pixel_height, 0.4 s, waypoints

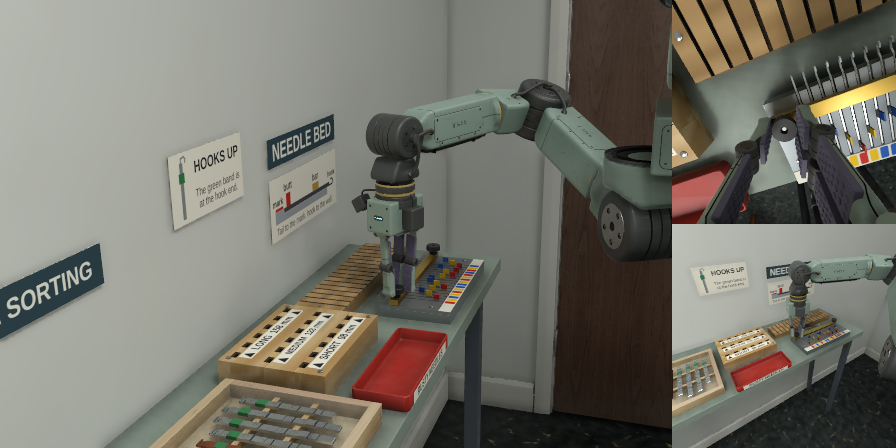R 84 466 1246, 0 100 0, 68 0 73, 23. Base. Camera 523, -1 28 96, 100 3 0

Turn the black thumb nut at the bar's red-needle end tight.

R395281058500610500477 B500500500
